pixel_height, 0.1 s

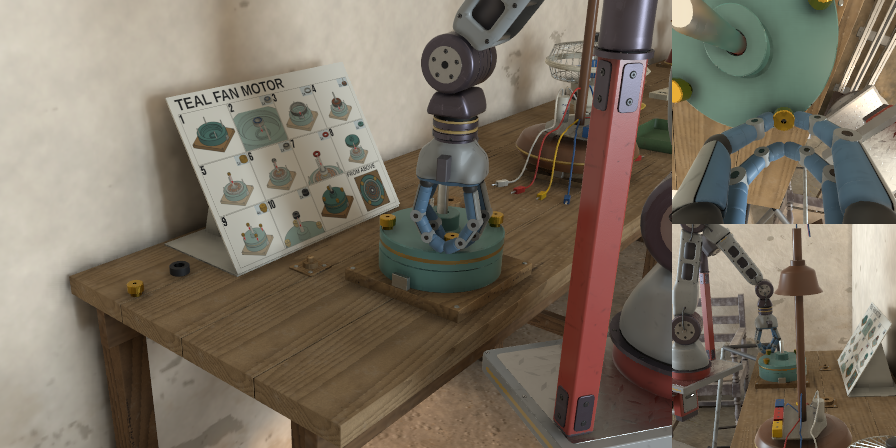R 156 424 979, 0 100 0, 91 0 -42, 17, tips 19 -16 146, 18 17 147, -18 5 142, -18 -5 142. Base. Camera 530, 0 38 93, 100 0 0

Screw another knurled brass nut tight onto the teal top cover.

R448239107501493501487t500502499i500496499m500499499r500501499 B500500500
